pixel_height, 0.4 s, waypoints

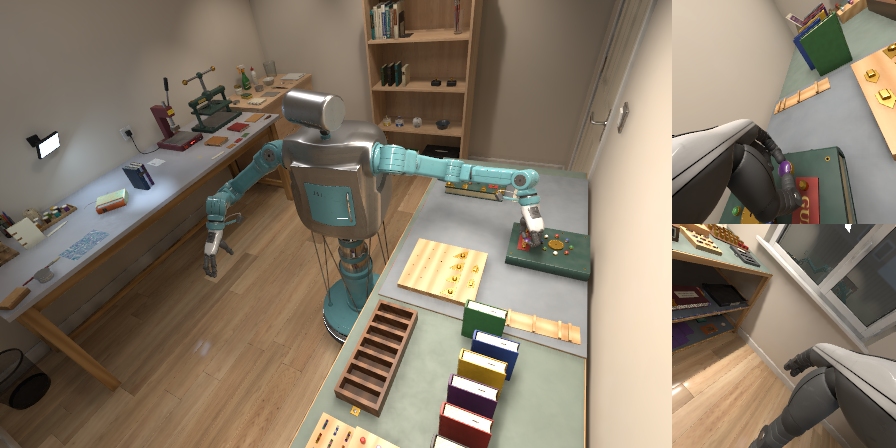R -577 886 921, 0 100 0, -37 0 -93, 96, tips 15 -12 123, 21 106 124, 4 106 125. L 536 925 893, 0 100 -3, -14 3 99, 8, tips 17 -30 107, 18 -62 108, 6 -44 67. Base. Camera 1014, -10 63 77, 99 15 0

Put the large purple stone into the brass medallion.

R221262129 L554237086500457499498t500499499i500503499m500500500 B500500500
